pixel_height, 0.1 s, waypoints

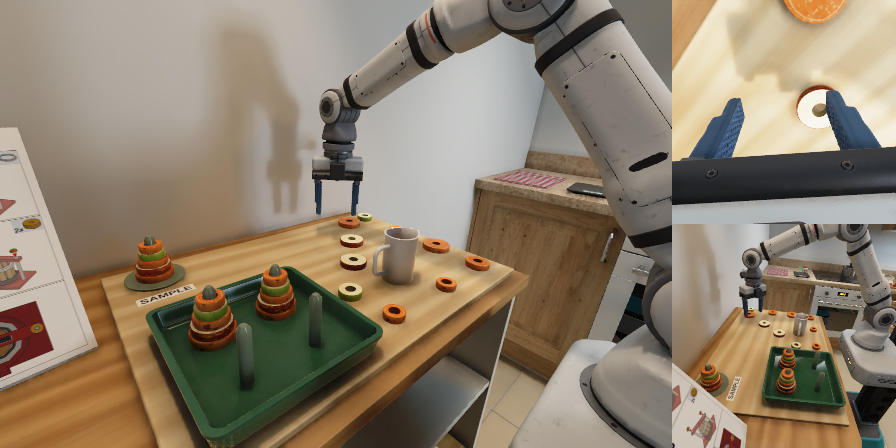R 9 224 711, 0 100 -1, 100 0 -2, 70. Base. Camera 306, 1 34 94, 100 -4 0

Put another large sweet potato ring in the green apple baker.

R344207069501500501500 B499500500
